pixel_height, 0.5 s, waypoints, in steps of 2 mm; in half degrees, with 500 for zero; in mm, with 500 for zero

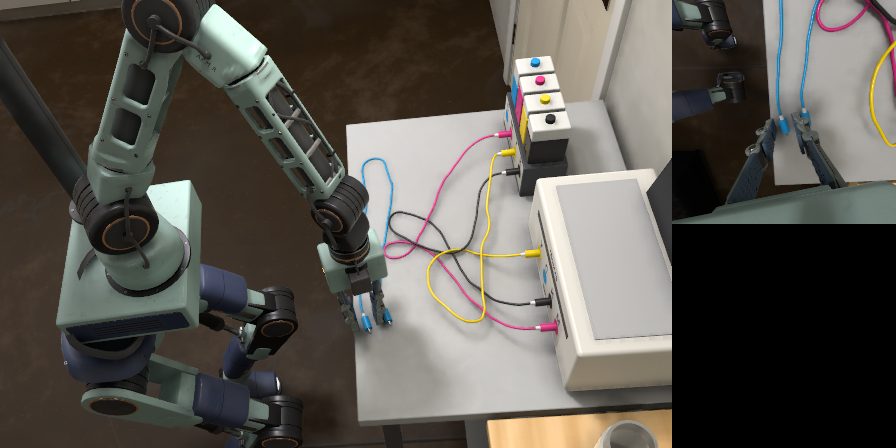R -79 1079 555, 4 99 -13, 96 0 27, 29. Camera 1902, -10 82 57, 99 12 0

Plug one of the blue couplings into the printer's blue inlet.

R364315411500500500471
